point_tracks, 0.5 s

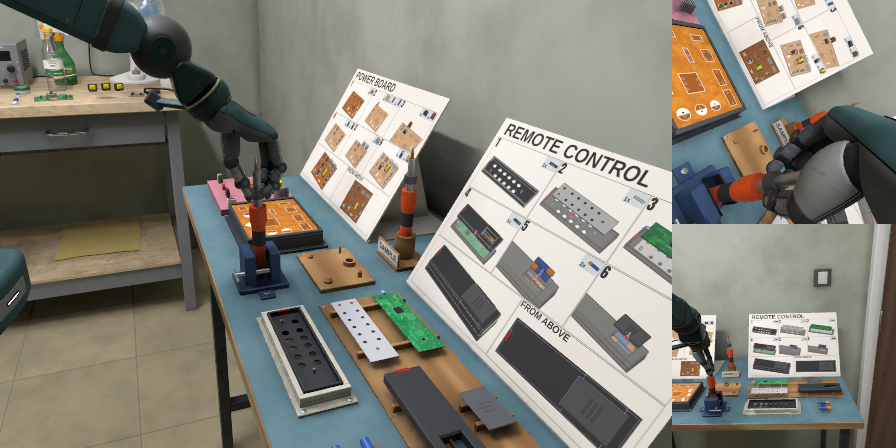R -118 -51 790, 11 97 24, 79 -23 57, 11, tips 13 33 124, 24 60 125, 7 58 125. Base. Camera 431, 2 -92 -40
0: (244.3, 107.7, 0.762)
1: (247.1, 191.1, 0.782)
2: (264.9, 187.2, 0.799)
3: (0.013, 0.033, 0.124)
4: (0.024, 0.060, 0.125)
5: (0.007, 0.058, 0.125)
base: (0.000, 0.000, 0.000)

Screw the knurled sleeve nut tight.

0: (251.4, 108.2, 0.742)
1: (248.6, 190.0, 0.784)
2: (261.7, 188.5, 0.791)
3: (0.020, 0.062, 0.111)
4: (0.020, 0.041, 0.118)
5: (0.005, 0.041, 0.117)
base: (0.000, 0.000, 0.001)
